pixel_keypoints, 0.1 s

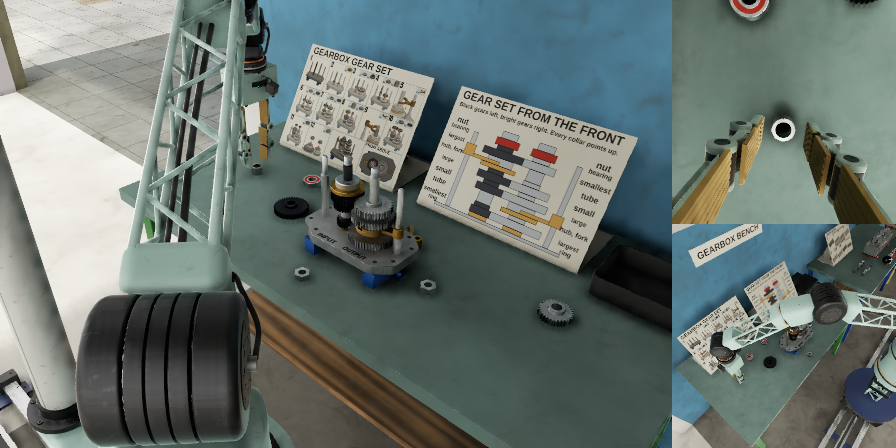R -214 -185 1622, 0 84 55, -68 40 -61, 50. Camera 798, 0 -83 -55

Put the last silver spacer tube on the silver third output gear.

R416335502429391502409404502
